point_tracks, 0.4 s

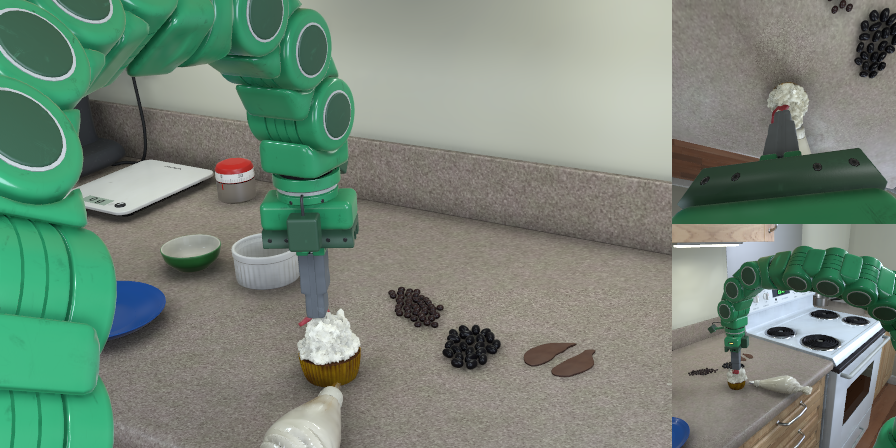R -20 85 1202, 7 93 36, 99 -1 -15, 0. Camera 1517, -8 -93 -36
0: (307.2, 197.0, 1.159)
1: (306.9, 301.9, 1.204)
2: (325.3, 301.9, 1.201)

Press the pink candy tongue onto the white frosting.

0: (308.4, 201.0, 1.160)
1: (308.0, 305.7, 1.205)
2: (326.3, 305.6, 1.202)
